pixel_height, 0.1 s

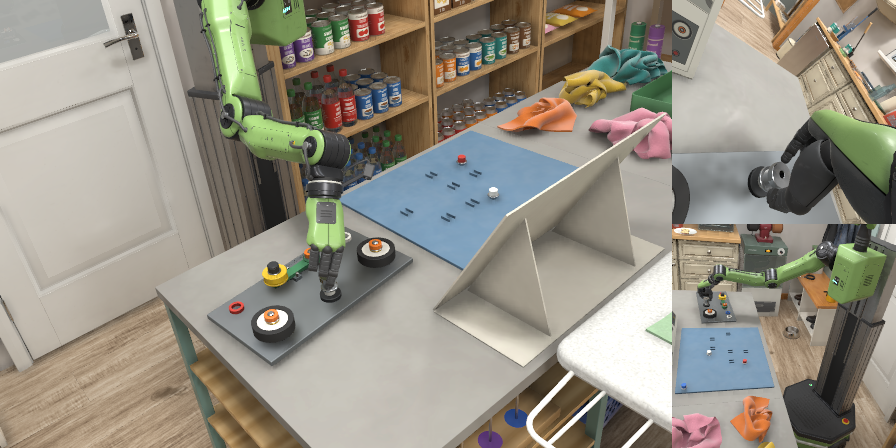R -96 696 918, -21 98 -2, 7 0 -100, 22, tips 15 21 124, 15 72 125, 7 44 75, -10 40 66. Base. Camera 760, -6 54 84, 99 12 0

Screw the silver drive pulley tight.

R327274064500495503501t500499500i500500500m500500500r500500500 B500500500
